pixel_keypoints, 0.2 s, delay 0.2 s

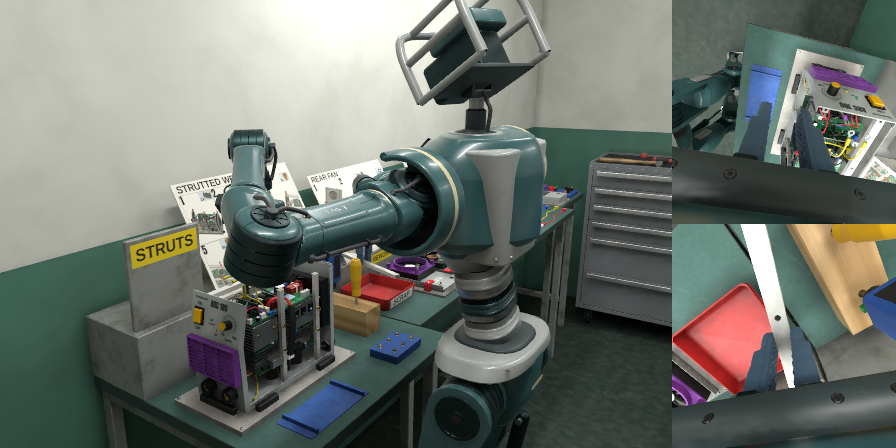R 79 99 1631, 0 97 23, -84 12 -53, 15. L -142 73 1021, 2 96 26, -81 -14 57, 26. Base. Camera 1480, -2 -97 -26

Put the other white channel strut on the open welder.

R521447461524512454517512462 L416462500410556500429563500 B500500500
